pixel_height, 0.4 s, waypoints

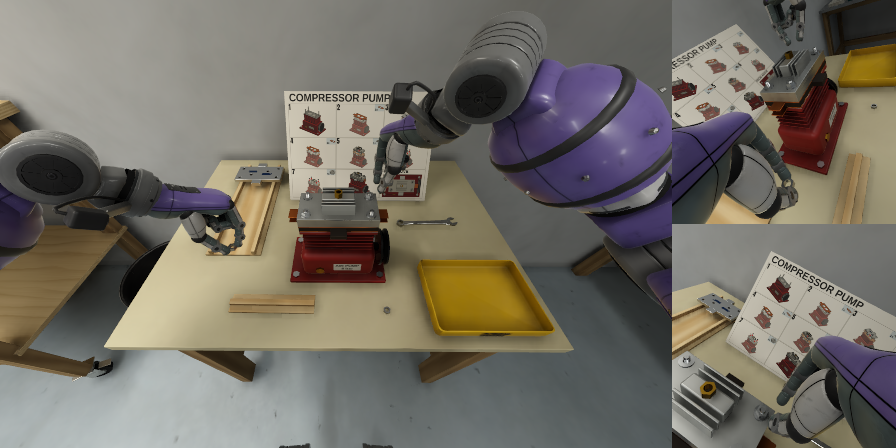R 82 255 336, -19 98 -8, -14 5 99, 4, tips 15 33 125, 16 60 126, 6 43 74, -10 40 66. L -191 326 243, 14 98 -15, -71 0 -70, 1, tips 15 -36 124, 16 -59 125, 6 -45 62, -10 -42 56. Base. Head 0 48. Camera 476, 0 74 67, 100 0 0

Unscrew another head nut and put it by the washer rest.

R379180221500500500499t500500500i500500500m500500500r501500500 L245271054500500500499t502487496i502511496m500500500r500501501 B500500500
